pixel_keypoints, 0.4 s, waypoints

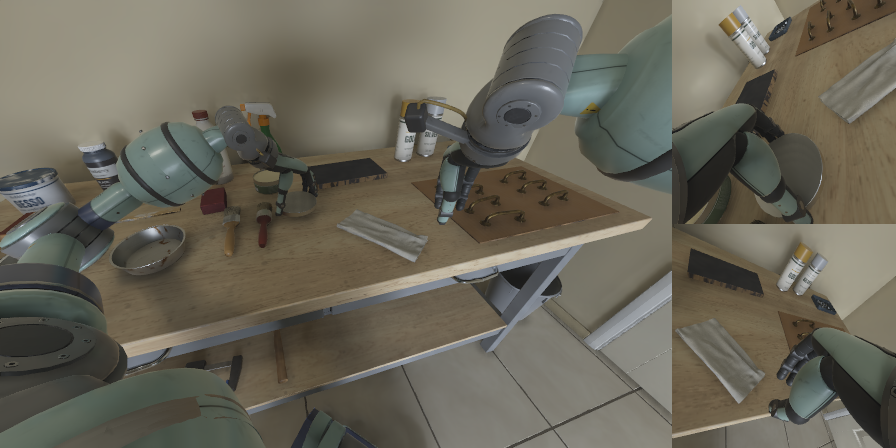R 176 -25 390, 1 79 61, 33 -57 75, 27, tips 15 25 124, 21 68 125, 4 68 125, -12 68 122. L -95 -58 588, 1 78 62, -66 47 -59, 96, tips 15 11 123, 21 -102 125, 4 -102 125, -13 -97 121. Camera 363, -1 -79 -61

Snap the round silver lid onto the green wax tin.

R629365501605490496605464505t500500500i500500500m500500500r500500500 L441361548431442556465422531t500494502i500503501m500506501r500500500
